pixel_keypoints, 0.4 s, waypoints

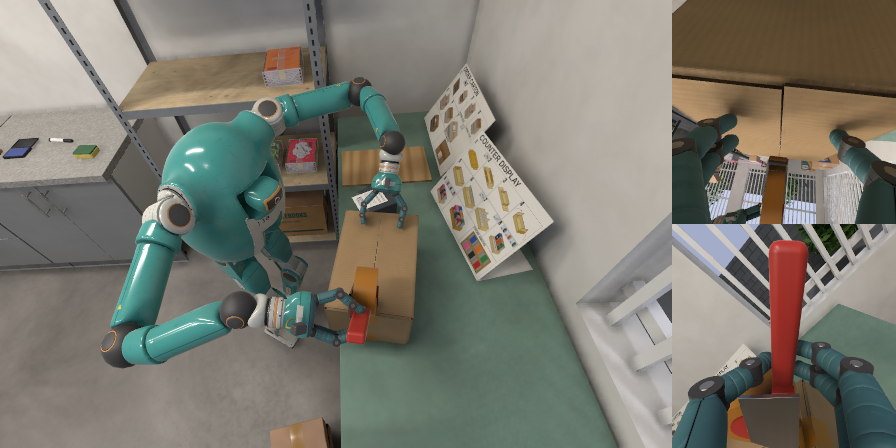R 43 190 683, 99 10 9, -10 99 4, 16, tips 0 -18 145, 12 16 147, -12 14 146. L 140 -9 1036, -12 98 16, 98 14 -13, 93, tips 0 56 146, 12 -55 147, -12 -55 147. Base. Camera 1015, -9 -63 -78

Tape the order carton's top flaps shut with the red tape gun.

R469583559525585559524599556t500523489i500481492m500478490 L550436501568499499521490503t500520500i500481500m500482500 B500500500
